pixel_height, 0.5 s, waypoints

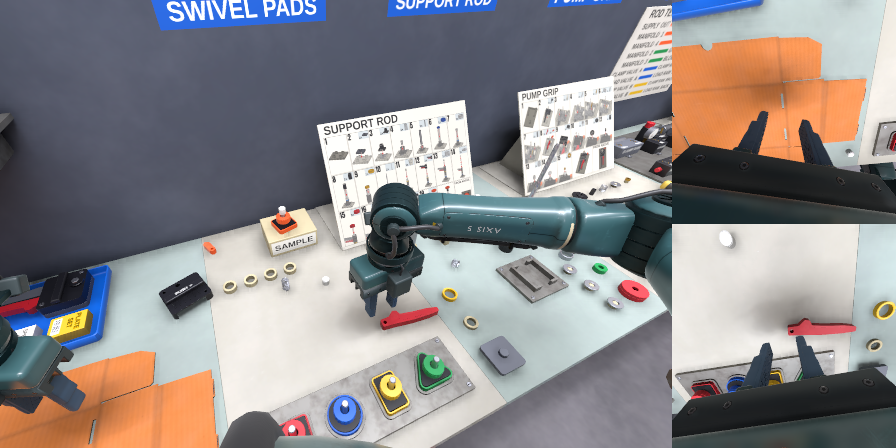R 81 461 321, 1 100 -1, 89 0 45, 34. L -365 426 150, -1 100 1, 100 1 5, 44. Base. Camera 539, 0 65 76, 100 0 0

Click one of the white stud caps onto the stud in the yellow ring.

R325266051501506500500 L050400114 B500500500
